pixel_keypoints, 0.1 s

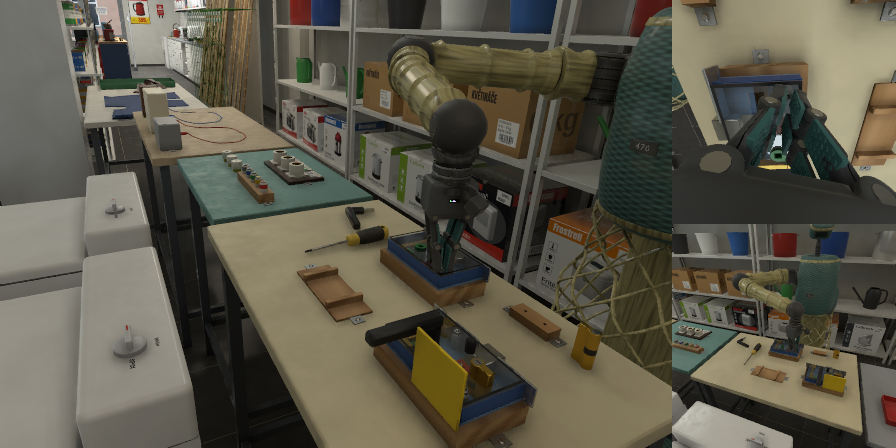R 185 58 814, -3 91 41, -99 2 -11, 8. Camera 452, 2 -92 -40

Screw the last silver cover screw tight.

R614453499612549493600546504
